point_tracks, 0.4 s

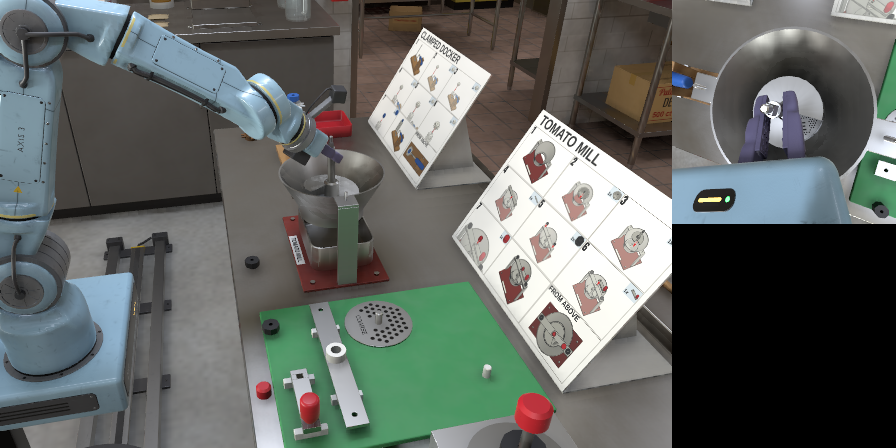R -3 -123 1060, 61 31 73, 60 43 -68, 13. Base. Camera 660, 0 -85 -53
0: (288.7, 125.9, 0.973)
1: (327.6, 151.3, 1.072)
2: (338.6, 157.8, 1.049)
base: (0.000, 0.000, 0.000)

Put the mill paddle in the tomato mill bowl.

0: (289.1, 131.8, 0.977)
1: (328.8, 157.2, 1.074)
2: (337.8, 162.6, 1.056)
